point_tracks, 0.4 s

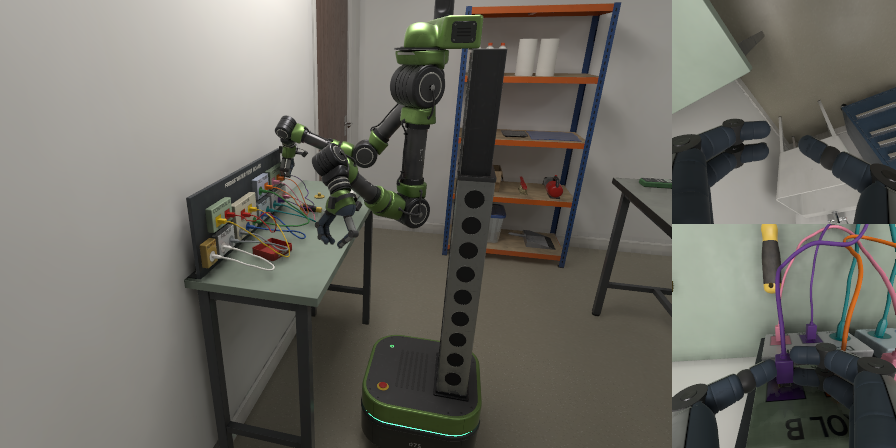R -214 -208 1927, -10 94 33, -19 31 -93, 10, tips 0 -14 128, 12 14 130, -12 14 130. L -5 60 1171, -16 98 13, 69 21 -69, 26, tips 0 22 129, 12 -21 131, -12 -21 130. Base. Camera 1544, 0 -93 -37
0: (288.4, 149.0, 1.887)
1: (287.8, 175.3, 1.941)
2: (285.7, 176.7, 1.913)
3: (0.000, -0.014, 0.128)
4: (0.012, 0.014, 0.130)
5: (-0.012, 0.014, 0.130)
10: (340.3, 201.3, 1.155)
11: (339.0, 247.3, 1.155)
12: (327.2, 243.2, 1.186)
13: (0.000, 0.022, 0.129)
14: (0.012, -0.021, 0.131)
15: (-0.012, -0.021, 0.130)
base: (0.000, 0.000, 0.000)

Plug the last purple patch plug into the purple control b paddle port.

0: (286.8, 148.6, 1.888)
1: (285.8, 175.1, 1.937)
2: (284.4, 176.0, 1.919)
3: (0.000, -0.004, 0.123)
4: (0.012, 0.004, 0.125)
5: (-0.012, 0.005, 0.125)
10: (340.4, 201.3, 1.155)
11: (339.0, 247.2, 1.155)
12: (327.3, 243.1, 1.186)
13: (0.000, 0.021, 0.129)
